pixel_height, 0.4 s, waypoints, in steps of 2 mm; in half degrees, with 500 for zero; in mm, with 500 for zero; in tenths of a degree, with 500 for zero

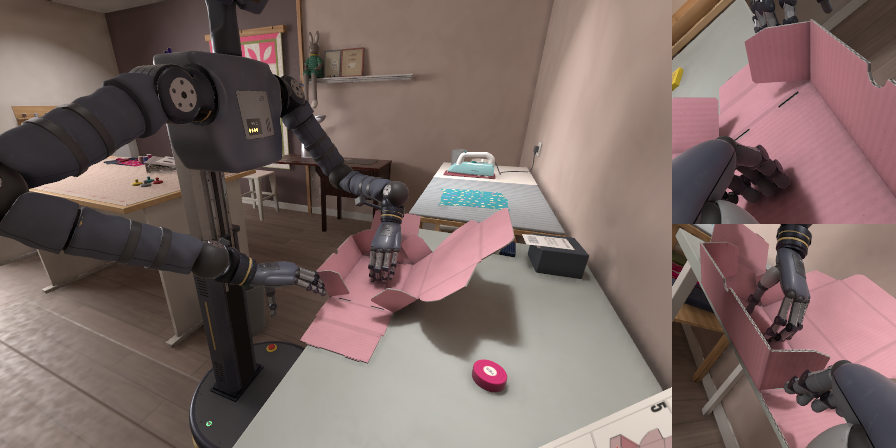R -98 423 594, 33 94 13, 88 -35 33, 96, tips 15 -12 123, 22 107 124, 4 106 125, -12 107 121, -28 104 102. L 115 439 747, 0 100 0, 38 0 93, 63, tips 15 -10 124, 21 -87 125, 4 -89 125, -13 -90 121, -28 -91 108. Base. Camera 1316, 0 37 93, 100 1 0

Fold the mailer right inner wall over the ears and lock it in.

R288307440502499493500t500500500i499499501m500500500r500500500l500500500 L378274429501500501506t500505501i500499500m500500500r500500500 B500500500
